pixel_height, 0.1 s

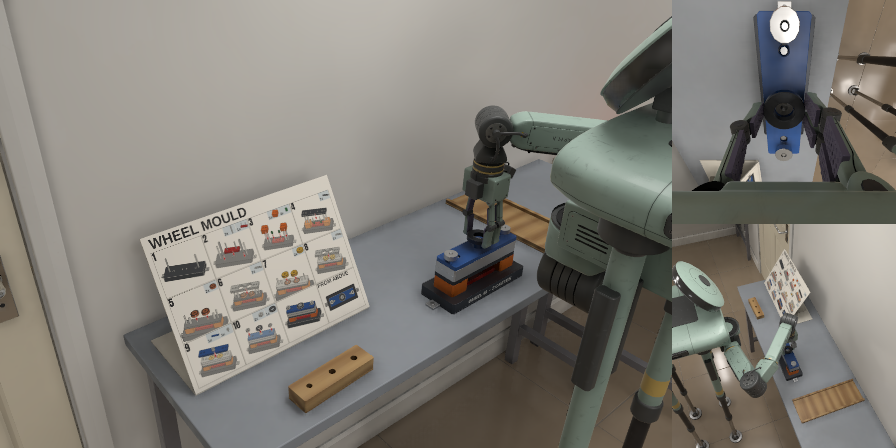R 316 725 1206, 0 100 0, 62 0 -78, 50. Base. Camera 865, 0 50 86, 100 0 0

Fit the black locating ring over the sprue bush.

R478232137500500500492 B500500500
